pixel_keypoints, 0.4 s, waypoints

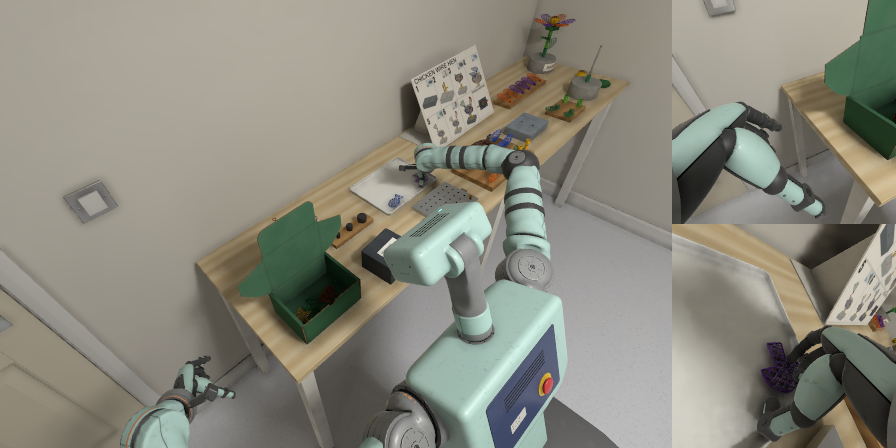R 314 -159 1385, 7 70 71, 24 -70 67, 30, tips 12 10 91, 13 69 92, 5 37 62. L -236 304 748, 49 28 83, 67 49 -56, 61, tips 13 11 103, 13 -89 104, 5 -37 63. Base. Camera 1698, -8 -70 -71

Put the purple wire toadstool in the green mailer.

R586396500583445497584429503t500500500i500501500m500500500 L331731501393749498371703502t500500500i499500500m500500500 B500500500
